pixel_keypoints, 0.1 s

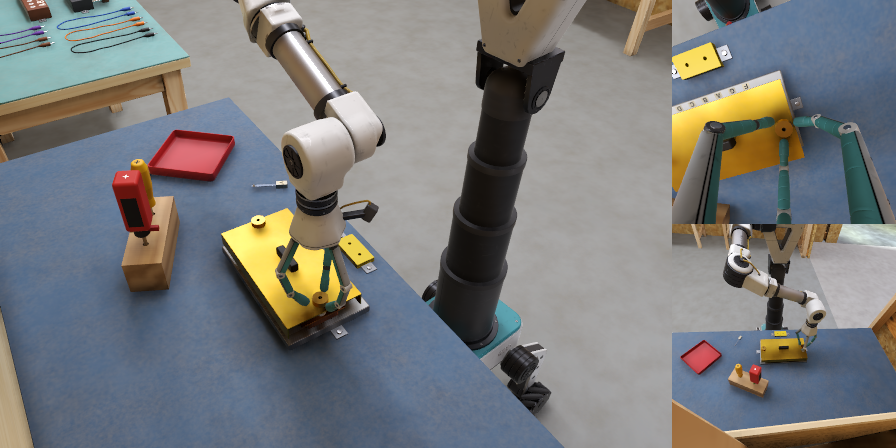R -27 122 968, 0 75 67, -27 64 -72, 34, tips 0 -23 199, 20 12 199, -20 12 199. Base. Camera 808, 0 -75 -67

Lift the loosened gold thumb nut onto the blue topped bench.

R481530500498596493468618507t500500500i500500500m500500500 B500500500
